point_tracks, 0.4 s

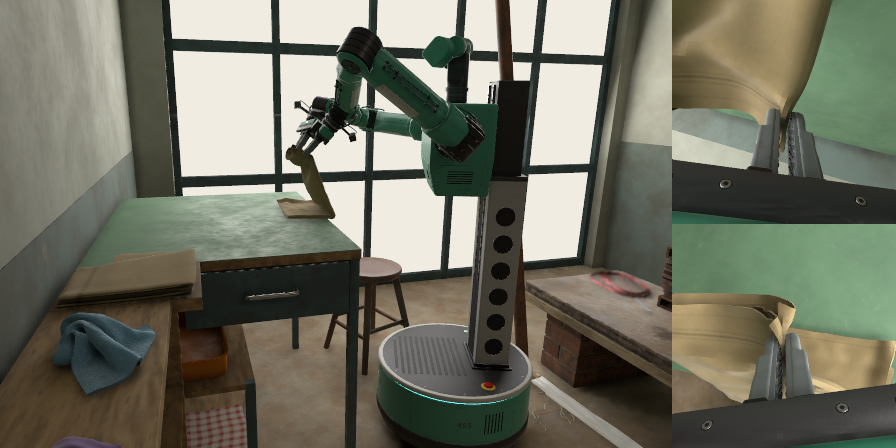R -143 -286 1867, -46 84 -29, -58 -3 82, 5. L -102 -250 1722, -66 69 31, 2 42 -91, 8. Base. Camera 1225, 1 -97 -25
0: (312.0, 122.7, 1.902)
1: (298.8, 147.1, 1.857)
2: (295.5, 147.7, 1.877)
10: (328.2, 125.8, 1.685)
11: (305.7, 152.7, 1.709)
12: (305.9, 150.3, 1.735)
base: (0.000, 0.000, 0.000)

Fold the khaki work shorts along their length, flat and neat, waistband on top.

0: (325.1, 119.9, 1.915)
1: (311.6, 143.6, 1.869)
2: (308.4, 144.2, 1.887)
10: (343.1, 122.8, 1.698)
11: (319.9, 148.9, 1.723)
12: (319.9, 147.0, 1.745)
